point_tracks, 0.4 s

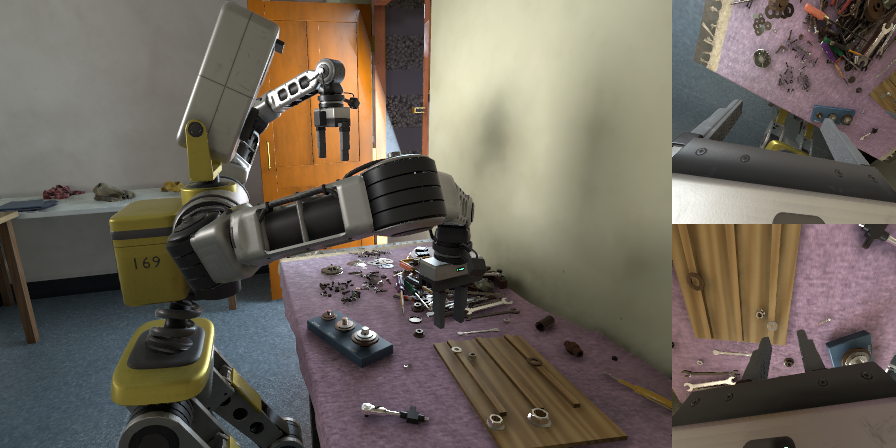R 215 179 785, 3 97 25, -90 14 -41, 36. L -8 -184 1100, 3 97 25, 50 20 -84, 110. Base. Camera 472, -4 -97 -25
0: (450.6, 257.2, 0.755)
1: (459.7, 313.5, 0.797)
2: (436.3, 320.4, 0.774)
10: (330.5, 107.1, 1.070)
11: (344.7, 155.5, 1.046)
12: (320.6, 152.5, 1.155)
base: (0.000, 0.000, 0.000)

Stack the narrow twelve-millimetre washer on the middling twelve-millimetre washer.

0: (508.7, 261.1, 0.733)
1: (515.9, 319.2, 0.773)
2: (492.2, 325.8, 0.753)
10: (330.6, 107.3, 1.070)
11: (344.8, 155.6, 1.046)
12: (320.7, 152.6, 1.155)
